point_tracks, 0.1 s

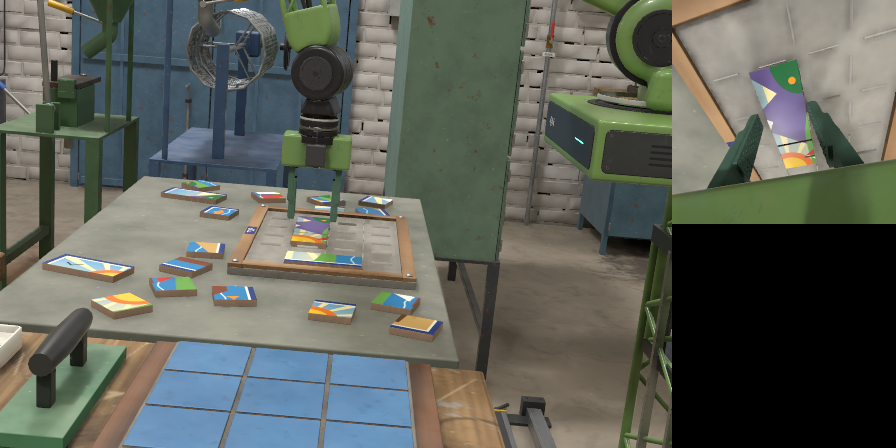R -40 -12 1595, -8 97 24, 100 8 -2, 59. Base. Camera 391, 8 -97 -24
0: (316.4, 145.1, 1.567)
1: (287.6, 213.9, 1.596)
2: (334.8, 217.8, 1.594)
base: (0.000, 0.000, 0.000)

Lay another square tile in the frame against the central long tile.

0: (303.2, 133.1, 1.559)
1: (274.5, 202.6, 1.587)
2: (321.9, 206.4, 1.587)
